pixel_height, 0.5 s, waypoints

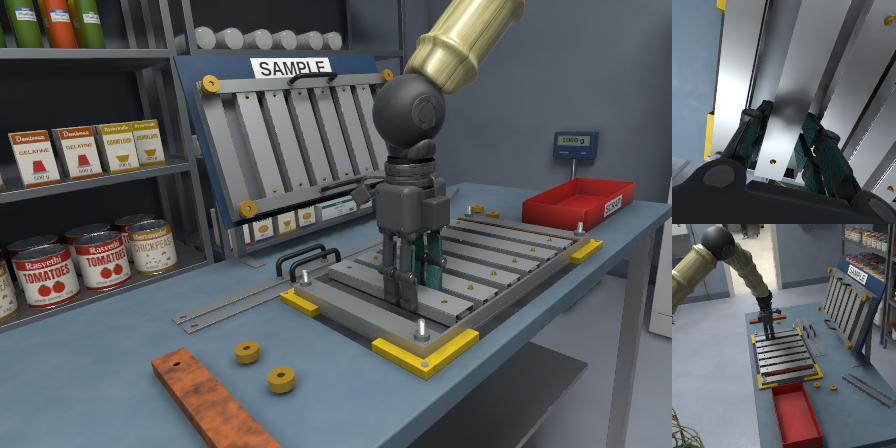R 84 254 521, -1 100 0, 76 0 65, 39. Base. Camera 295, -2 29 96, 100 8 0

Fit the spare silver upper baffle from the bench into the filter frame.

R412288038500500500490 B500500500
